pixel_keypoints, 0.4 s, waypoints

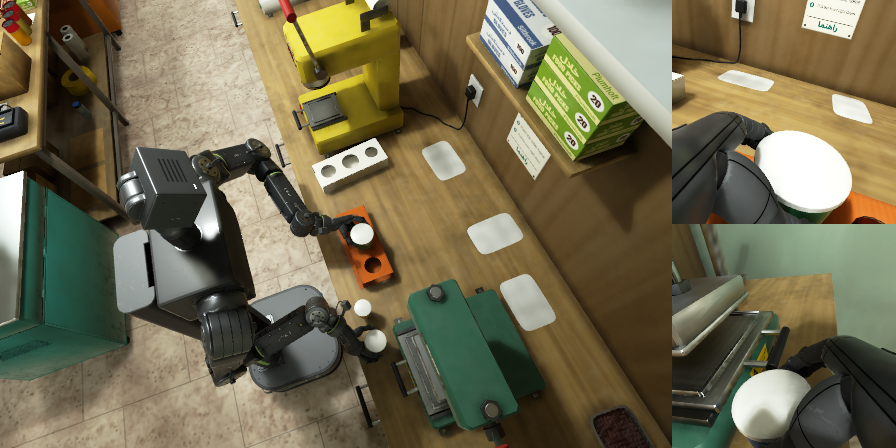R 113 347 1129, 80 12 59, 19 87 -45, 69, tips 13 0 105, 19 81 106, 5 82 105, -8 34 55, -18 33 50. L 81 40 1268, 70 66 27, -60 75 -27, 62, tips 12 -3 105, 19 -79 106, 5 -77 105, -9 -35 47, -18 -35 43. Base. Camera 1257, -12 -43 -89

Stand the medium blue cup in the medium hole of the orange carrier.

R505677500535659494540689506t500514500i501484500m500482500r500500501l501500499 L498481503515533502532501504t500501500i500499500m500499500r500501500l500500500 B500500500
